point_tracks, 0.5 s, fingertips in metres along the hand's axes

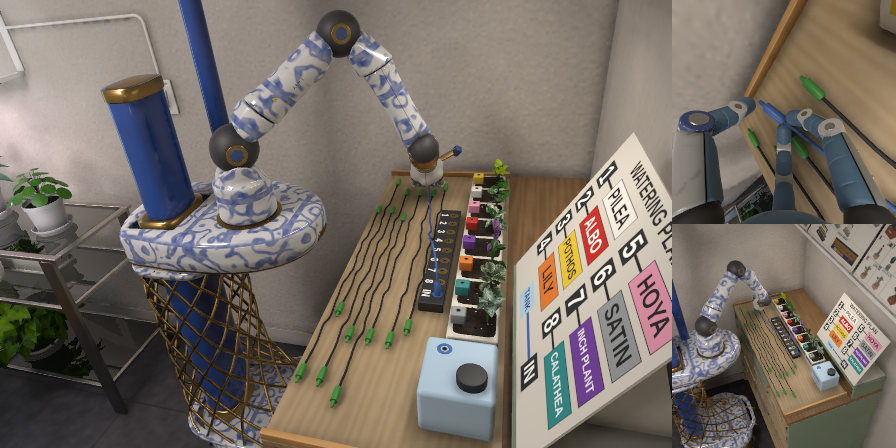R 268 -125 1390, 24 22 95, -7 98 -21, 28, tips 0 -45 147, 10 6 147, -9 5 147. Base. Camera 661, -11 -86 -50
0: (425.4, 165.6, 1.277)
1: (428.2, 171.4, 1.396)
2: (427.7, 187.5, 1.385)
3 thumb: (0.000, -0.045, 0.147)
4 index: (0.010, 0.006, 0.147)
5 middle: (-0.009, 0.005, 0.147)
base: (0.000, 0.000, 0.000)

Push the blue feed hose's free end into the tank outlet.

0: (425.4, 165.6, 1.277)
1: (428.2, 173.0, 1.395)
2: (427.8, 185.9, 1.387)
3 thumb: (0.000, -0.035, 0.150)
4 index: (0.007, 0.004, 0.146)
5 middle: (-0.006, 0.004, 0.146)
